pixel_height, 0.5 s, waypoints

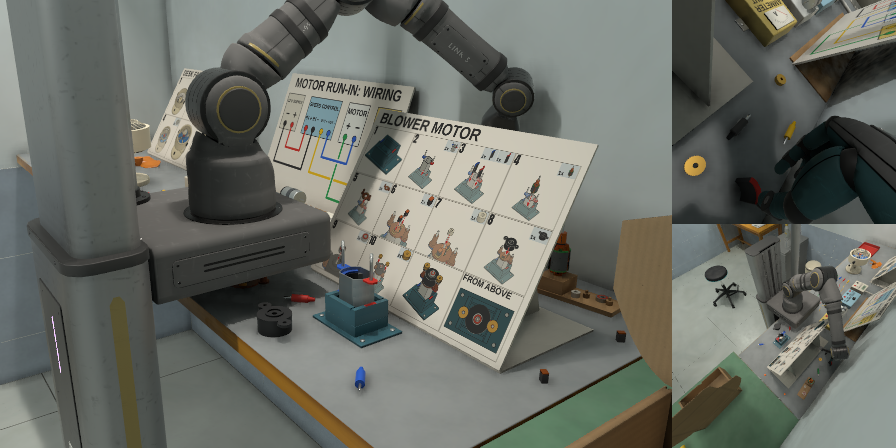R 253 321 1084, 19 96 -18, -52 26 81, 11, tips 12 23 104, 13 56 105, 5 36 63. Base. Camera 411, 0 30 95, 100 1 0

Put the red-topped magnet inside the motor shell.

R478233046500500500501t500501500i499500500m500500499 B500500500
